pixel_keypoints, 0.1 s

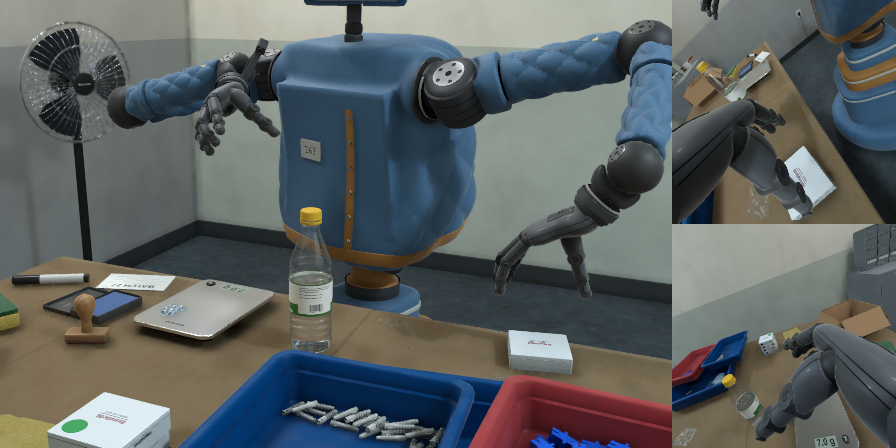R -154 -156 1243, 55 71 -45, -72 13 -68, 96, tips 17 -13 122, 29 106 124, 6 107 125, -18 107 121. L 313 91 1103, -1 95 31, 94 11 -32, 96, tips 17 13 122, 29 -106 123, 6 -107 125, -18 -107 121. Camera 500, 1 -96 -28

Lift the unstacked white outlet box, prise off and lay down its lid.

R376297500435360500381365500 L716508492742628504663610492
